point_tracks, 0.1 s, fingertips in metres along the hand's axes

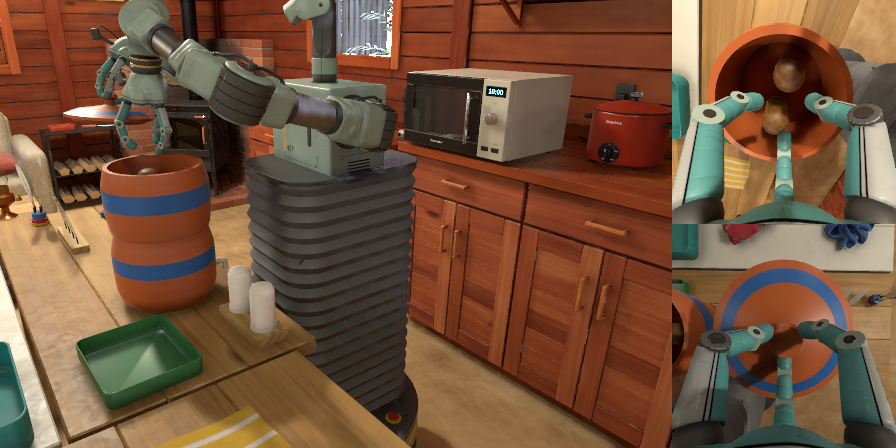R -565 -321 1287, -43 90 -2, -20 -8 98, 28, tips 0 -21 145, 21 13 146, -17 11 145. L -396 -173 1095, -12 88 45, 12 -44 89, 51, tips 0 34 147, 29 -16 147, -29 -16 147. Base. Camera 579, 0 -94 -35
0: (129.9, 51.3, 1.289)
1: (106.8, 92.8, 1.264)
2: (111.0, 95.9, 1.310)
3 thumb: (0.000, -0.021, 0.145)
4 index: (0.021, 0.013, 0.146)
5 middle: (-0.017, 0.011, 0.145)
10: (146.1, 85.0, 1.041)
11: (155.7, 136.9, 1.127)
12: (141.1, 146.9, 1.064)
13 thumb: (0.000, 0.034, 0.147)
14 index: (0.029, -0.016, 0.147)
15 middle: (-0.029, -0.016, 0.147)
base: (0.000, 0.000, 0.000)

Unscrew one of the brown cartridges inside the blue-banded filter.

0: (129.9, 50.8, 1.289)
1: (107.4, 92.8, 1.271)
2: (110.4, 95.0, 1.303)
3 thumb: (0.000, 0.007, 0.128)
4 index: (-0.019, -0.009, 0.114)
5 middle: (0.019, -0.011, 0.115)
10: (139.0, 98.7, 1.070)
11: (157.6, 147.9, 1.157)
12: (133.0, 157.7, 1.102)
